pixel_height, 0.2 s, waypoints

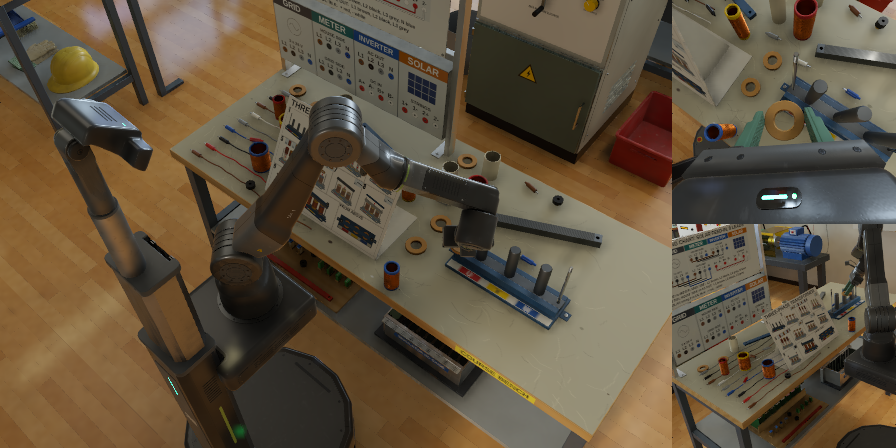R 238 1262 973, 2 84 55, 100 0 -5, 57. Base. Camera 1437, -4 77 63, 100 5 0

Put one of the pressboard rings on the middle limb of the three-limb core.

R486238178500516500488 B500500500
